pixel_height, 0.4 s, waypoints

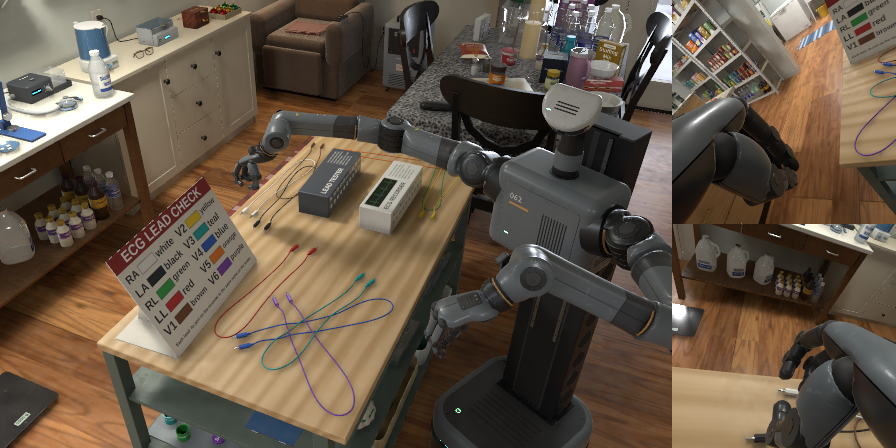R -284 986 1622, -14 96 -26, -69 9 72, 11, tips 17 27 108, 26 66 109, 6 44 75, -13 40 67. L 197 838 816, -19 98 -2, 97 19 12, 0, tips 16 -40 123, 24 -51 124, 6 -50 124, -13 -52 121. Base. Camera 1129, 0 57 82, 100 0 0

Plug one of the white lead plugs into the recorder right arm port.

R253175152499513501501t500500499i500500500m500501500r500500500 L440340291t500497499i500502499m500500499r500500500 B500500500
